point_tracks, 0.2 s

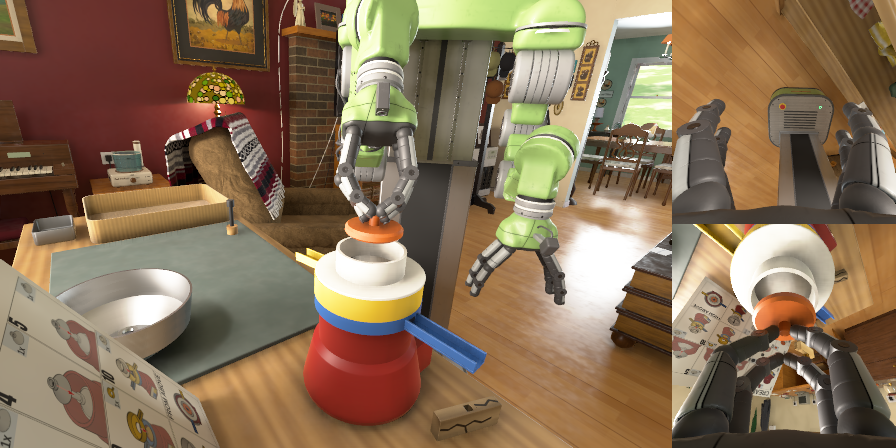R 48 -17 409, -5 99 -15, 100 5 -3, 9, tips 18 -11 146, 18 14 147, -18 5 146, -18 -7 146. L 336 123 641, -4 94 34, -99 -8 11, 126, tips 18 74 147, 18 -74 147, -18 -74 147, -18 74 147. Base. Camera 395, 4 -94 -34
0: (377.7, 115.3, 0.427)
1: (362.5, 208.0, 0.410)
2: (386.7, 209.1, 0.409)
3: (0.018, -0.011, 0.146)
4: (0.018, 0.014, 0.147)
5: (-0.018, 0.005, 0.146)
6: (-0.018, -0.007, 0.146)
10: (526.9, 228.8, 0.600)
11: (472.5, 284.2, 0.650)
12: (553.4, 291.9, 0.633)
13: (0.018, 0.074, 0.147)
14: (0.018, -0.074, 0.147)
15: (-0.018, -0.074, 0.147)
16: (-0.018, 0.074, 0.147)
base: (0.000, 0.000, 0.000)

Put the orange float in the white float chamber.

0: (376.8, 125.7, 0.430)
1: (365.4, 218.4, 0.413)
2: (381.9, 219.2, 0.412)
3: (0.018, -0.007, 0.144)
4: (0.018, 0.007, 0.144)
5: (-0.018, 0.000, 0.144)
6: (-0.018, -0.001, 0.143)
10: (527.1, 229.1, 0.600)
11: (472.6, 284.4, 0.649)
12: (553.6, 292.1, 0.633)
